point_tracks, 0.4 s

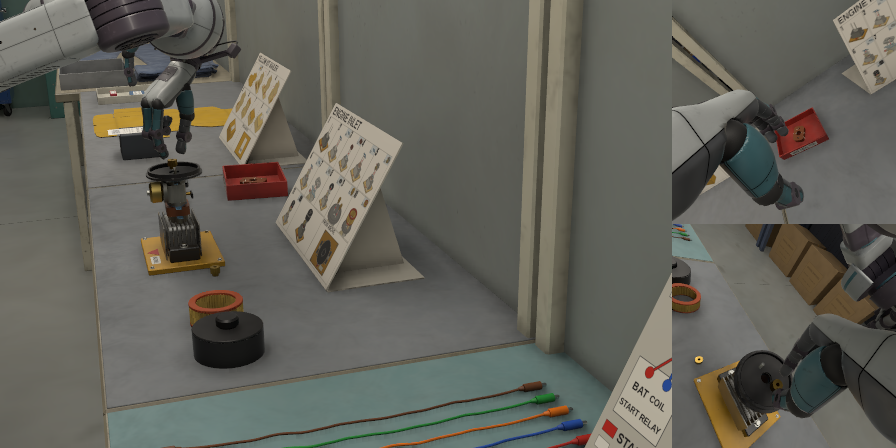R -331 -154 1787, 3 95 32, -65 26 -72, 11, tips 21 36 153, 23 80 155, 8 54 93. L -436 -351 2129, 2 95 32, -96 10 -24, 80, tips 21 -8 153, 34 -108 155, 9 -108 154. Base. Camera 628, -3 -95 -31
0: (165.4, 86.7, 1.749)
1: (176.6, 144.7, 1.798)
2: (164.5, 147.7, 1.776)
3: (0.021, 0.036, 0.153)
4: (0.023, 0.080, 0.155)
5: (0.008, 0.054, 0.093)
10: (148.3, 25.2, 2.090)
11: (131.6, 77.6, 2.117)
12: (173.8, 74.9, 2.141)
13: (0.021, -0.008, 0.153)
14: (0.034, -0.108, 0.155)
15: (0.009, -0.108, 0.154)
base: (0.000, 0.000, 0.000)

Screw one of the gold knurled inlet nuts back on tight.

0: (163.8, 86.5, 1.749)
1: (168.9, 144.4, 1.800)
2: (170.6, 147.7, 1.772)
10: (148.1, 25.1, 2.090)
11: (131.4, 77.5, 2.116)
12: (173.6, 74.8, 2.140)
14: (0.034, -0.108, 0.154)
